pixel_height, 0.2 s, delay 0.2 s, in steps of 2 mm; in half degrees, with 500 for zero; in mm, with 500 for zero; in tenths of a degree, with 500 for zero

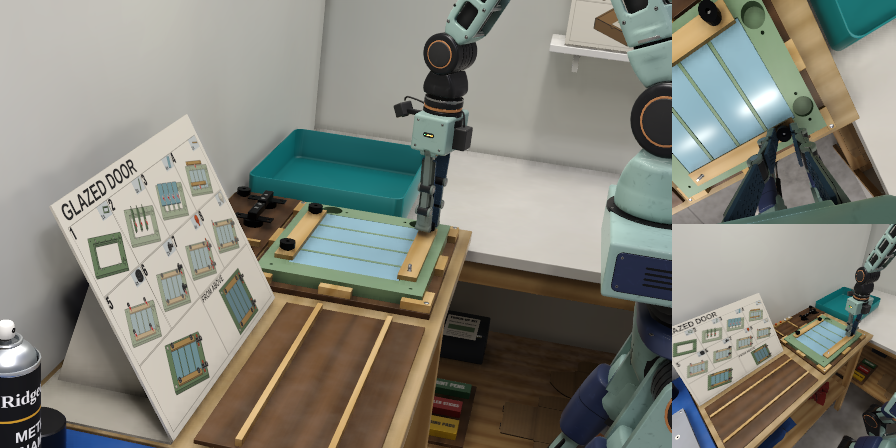R 214 629 1737, 0 100 0, 47 0 88, 24. Base. Camera 1534, 3 35 93, 100 -9 0

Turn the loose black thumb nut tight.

R428215453500609500494 B500500500
